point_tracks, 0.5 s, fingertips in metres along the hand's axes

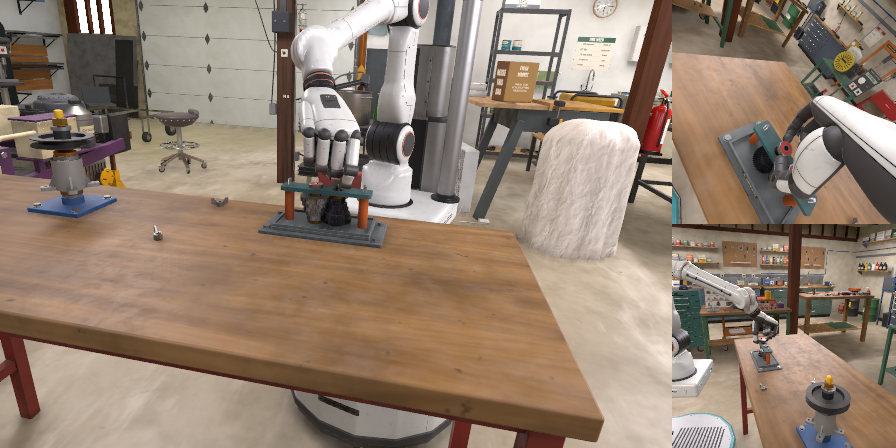R 1 -74 875, -6 94 34, 31 34 -89, 16, tips 24 40 154, 25 89 157, 9 65 88, -14 60 79, -31 60 72. Base. Camera 334, 5 -94 -35
0: (339.1, 125.6, 0.834)
1: (332.9, 183.8, 0.891)
2: (338.4, 188.6, 0.859)
3 thumb: (0.024, 0.040, 0.154)
4 index: (0.025, 0.089, 0.157)
5 middle: (0.009, 0.065, 0.088)
6 ring: (-0.014, 0.060, 0.079)
7 little: (-0.031, 0.060, 0.072)
base: (0.000, 0.000, 0.000)

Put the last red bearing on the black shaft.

0: (338.9, 122.2, 0.832)
1: (332.7, 180.9, 0.888)
2: (338.0, 185.3, 0.858)
3 thumb: (0.024, 0.042, 0.154)
4 index: (0.025, 0.091, 0.157)
5 middle: (0.009, 0.062, 0.103)
6 ring: (-0.014, 0.057, 0.090)
7 little: (-0.030, 0.056, 0.082)
